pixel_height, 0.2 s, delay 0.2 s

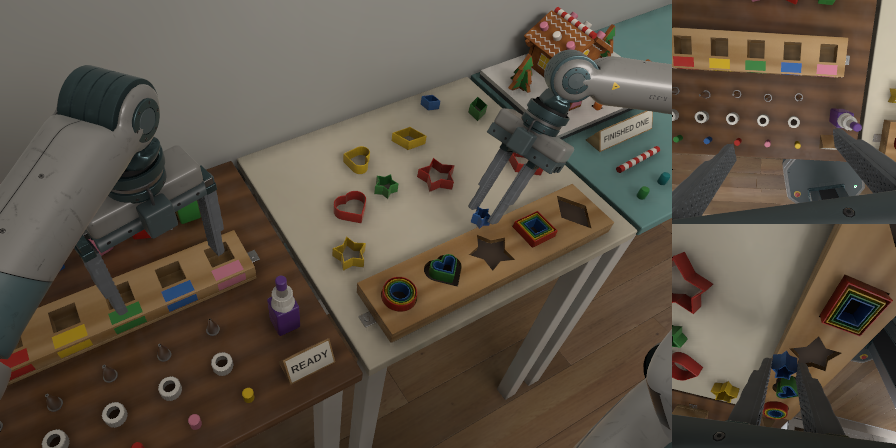R 277 780 670, -39 86 -34, 67 1 -75, 33. L -200 612 417, 0 100 0, 76 0 65, 128. Base. Camera 865, 1 78 63, 100 -2 0

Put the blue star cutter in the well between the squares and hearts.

R497235067499488500497 L167271253500500500500 B500500500
